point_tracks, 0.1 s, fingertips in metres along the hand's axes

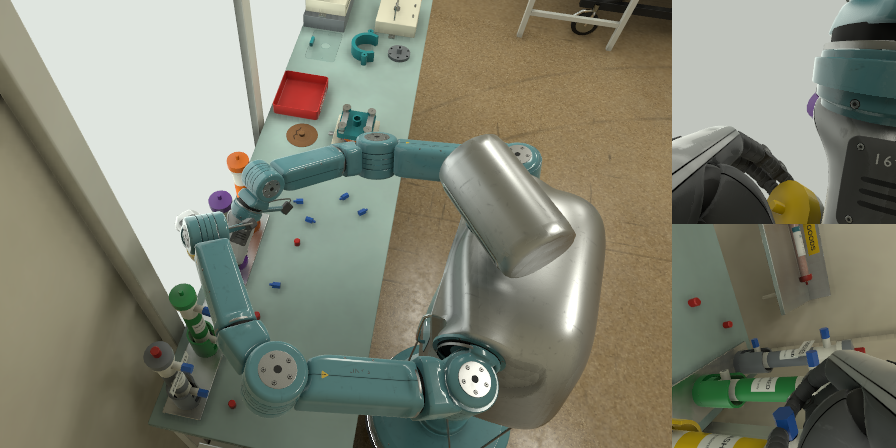R -254 86 1168, -56 42 72, -10 82 -56, 3, tips 19 34 105, 19 59 107, 7 46 63. L -285 47 1127, -3 55 83, 64 65 -41, 43, tips 15 -18 124, 21 -76 125, 4 -77 125. Base. Camera 1254, 3 -55 -83
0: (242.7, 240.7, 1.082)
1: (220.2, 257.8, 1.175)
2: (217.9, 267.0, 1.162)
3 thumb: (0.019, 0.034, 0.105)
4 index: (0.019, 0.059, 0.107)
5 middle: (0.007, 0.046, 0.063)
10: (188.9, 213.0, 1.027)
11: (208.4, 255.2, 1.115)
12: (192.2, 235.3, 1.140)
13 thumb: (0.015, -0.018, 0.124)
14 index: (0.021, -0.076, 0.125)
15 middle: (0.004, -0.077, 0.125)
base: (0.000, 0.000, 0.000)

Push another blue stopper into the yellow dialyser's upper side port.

0: (237.3, 239.2, 1.084)
1: (215.0, 256.8, 1.176)
2: (212.9, 264.7, 1.165)
3 thumb: (0.019, 0.048, 0.098)
4 index: (0.022, 0.044, 0.098)
10: (189.9, 212.8, 1.028)
11: (207.5, 252.7, 1.118)
12: (195.2, 237.6, 1.138)
13 thumb: (0.018, -0.053, 0.113)
14 index: (0.020, -0.052, 0.119)
15 middle: (0.005, -0.062, 0.121)
